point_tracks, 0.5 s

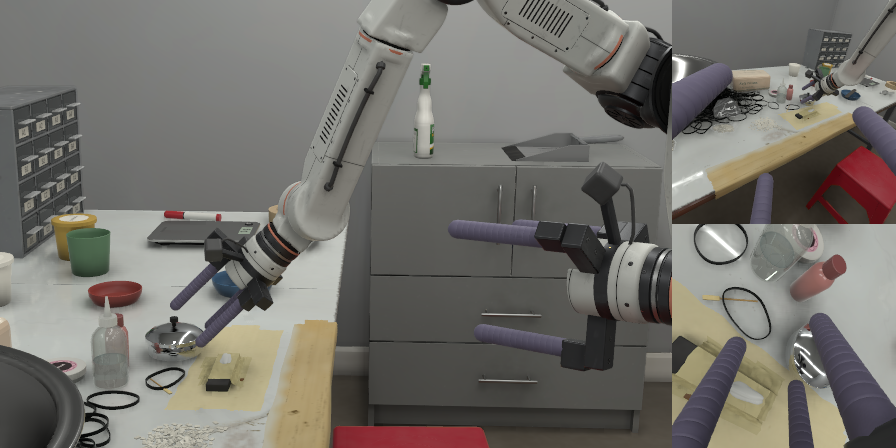R -204 145 1392, -71 68 20, -70 -70 -12, 64. L 146 38 894, -77 -8 63, 58 -50 64, 116. Camera 544, 0 -97 -24
0: (252.8, 267.1, 1.369)
1: (217.0, 341.1, 1.398)
2: (175.6, 301.7, 1.387)
10: (610.9, 278.3, 0.818)
11: (522.5, 226.4, 0.937)
12: (453.7, 303.0, 0.850)

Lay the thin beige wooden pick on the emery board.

0: (236.7, 285.7, 1.346)
1: (200.0, 364.2, 1.361)
2: (156.2, 327.3, 1.336)
10: (610.8, 278.1, 0.818)
11: (522.5, 226.3, 0.937)
12: (453.7, 302.7, 0.850)
